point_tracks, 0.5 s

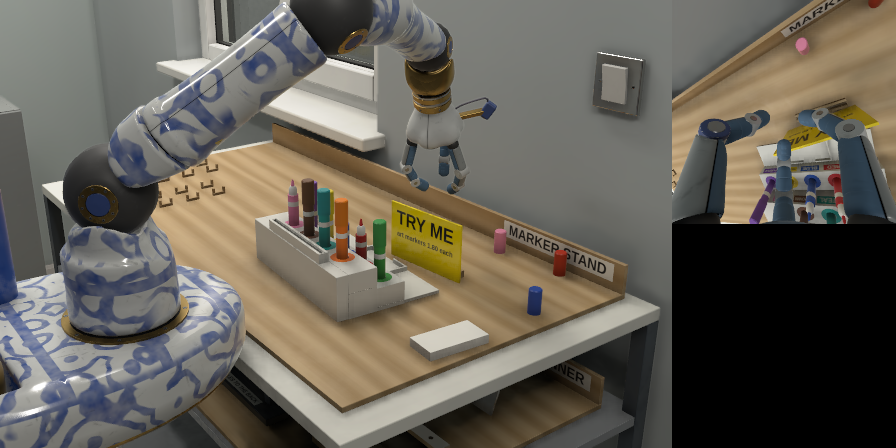R 173 -75 1430, 15 75 64, -33 65 -68, 38, tips 0 -27 147, 24 14 147, -23 13 147. Base. Camera 612, -2 -93 -37
0: (433.1, 118.6, 1.353)
1: (442.8, 167.7, 1.450)
2: (434.1, 189.0, 1.410)
3: (0.000, -0.027, 0.147)
4: (0.024, 0.014, 0.147)
5: (-0.023, 0.013, 0.147)
base: (0.000, 0.000, 0.000)

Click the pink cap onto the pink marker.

0: (487.6, 156.1, 1.380)
1: (500.3, 197.2, 1.479)
2: (491.9, 220.8, 1.444)
